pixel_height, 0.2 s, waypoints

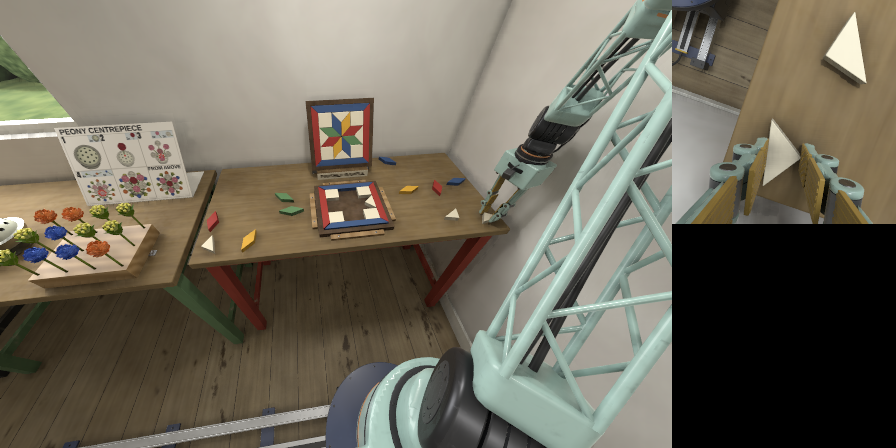R 598 615 612, 0 100 0, -33 0 94, 37. Base. Camera 652, 0 75 67, 100 0 0

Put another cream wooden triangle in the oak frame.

R491209050500500500464 B500500500
